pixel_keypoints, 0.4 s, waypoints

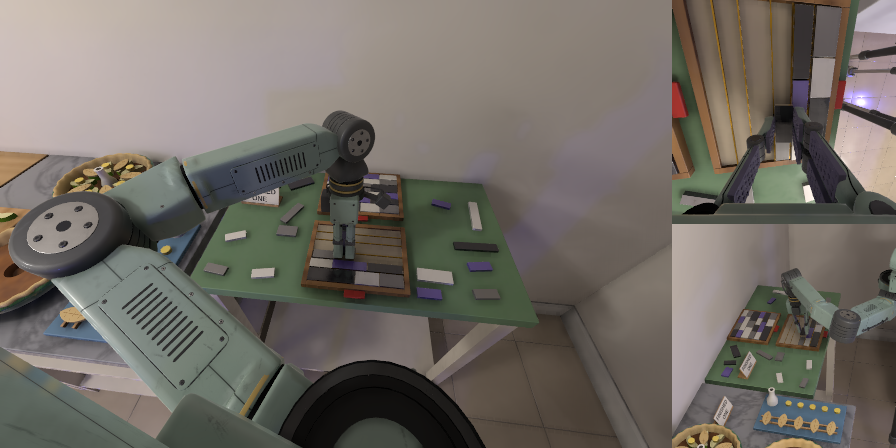R 19 49 579, 0 79 62, -11 61 -78, 21. Base. Head 22 48. Camera 1314, 0 -67 -74

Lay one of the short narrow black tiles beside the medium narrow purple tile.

R513468508510526502509542511 B500500500
